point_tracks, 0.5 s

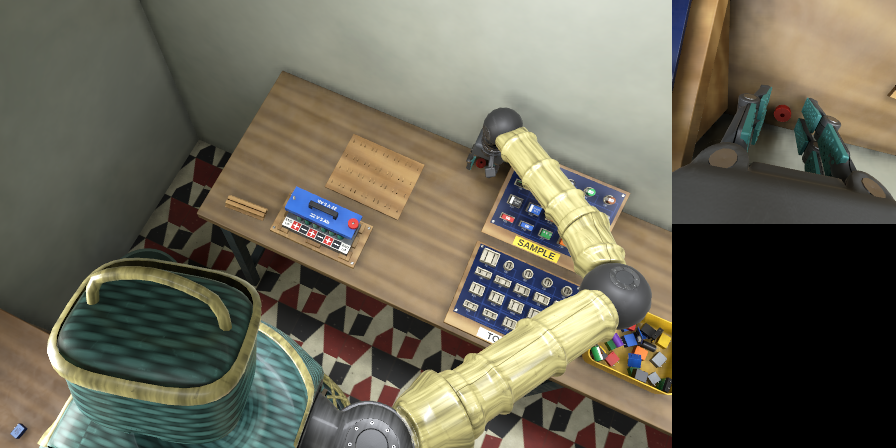R 390 -161 1579, 4 27 96, -90 -41 15, 43. Base. Camera 2269, 1 -35 -94
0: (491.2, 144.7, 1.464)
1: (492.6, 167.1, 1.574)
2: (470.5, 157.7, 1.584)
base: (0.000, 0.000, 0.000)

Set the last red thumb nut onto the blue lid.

0: (487.8, 148.3, 1.490)
1: (489.1, 169.9, 1.601)
2: (468.0, 161.0, 1.610)
